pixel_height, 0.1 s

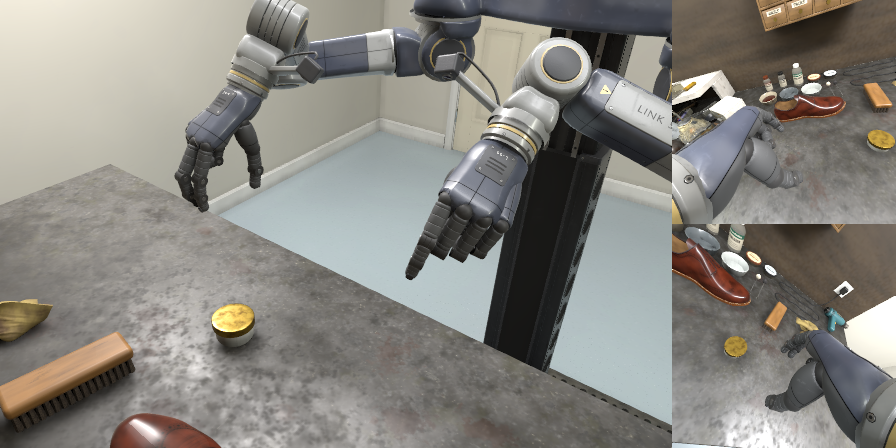R -152 348 652, 0 100 0, -75 0 -67, 73, tips 15 4 125, 23 92 126, 6 92 125, -10 40 66, -21 39 59. L 96 334 477, -42 91 0, 35 16 92, 48, tips 15 -4 124, 15 -90 125, 6 -43 74, -10 -40 66, -22 -39 60. Camera 525, 0 53 85, 100 0 0

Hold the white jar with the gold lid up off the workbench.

R227228144500507500504t500497500i500501500m500501500r500500500l500500500 L411250178503489518504t500503500i500498500m500500500r500500500l500500500
